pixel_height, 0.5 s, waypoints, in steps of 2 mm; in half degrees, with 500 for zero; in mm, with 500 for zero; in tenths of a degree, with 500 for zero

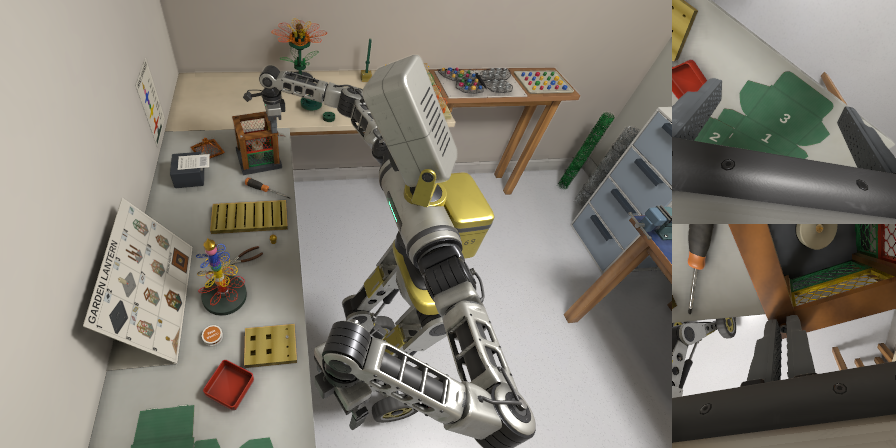R -184 938 1274, 0 100 0, -25 0 97, 7. L 46 785 258, 0 100 0, 52 0 -86, 110. Base. Camera 1925, 4 76 65, 100 -5 0

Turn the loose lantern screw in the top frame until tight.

R273127494500374500515 L337392570 B500500500
